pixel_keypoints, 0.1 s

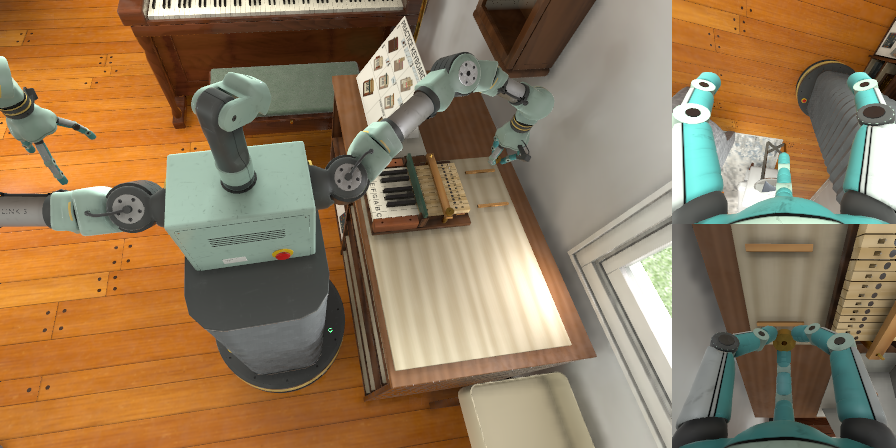R 520 -210 1209, -5 47 88, -93 -35 14, 20, tips 0 -17 145, 15 9 145, -16 9 146. L -688 -176 942, -5 47 88, 64 -66 39, 142, tips 0 82 147, 71 -41 147, -71 -41 147. Base. Camera 1082, 5 -47 -88

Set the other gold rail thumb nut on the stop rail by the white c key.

R669360501655399504648398499t500516492i480489488m520488488 L195343500 B500500500
